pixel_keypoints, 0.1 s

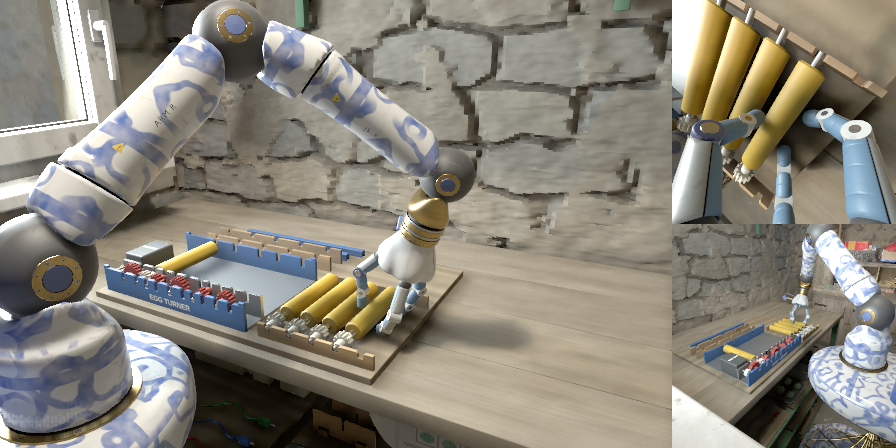R 73 140 826, -31 82 48, 81 49 -32, 49, tips 0 -33 147, 28 16 146, -28 16 146. Base. Camera 433, -3 -95 -32

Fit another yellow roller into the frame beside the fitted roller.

R573540500528613499562647501t500499500i496498500m504498500 B500500500
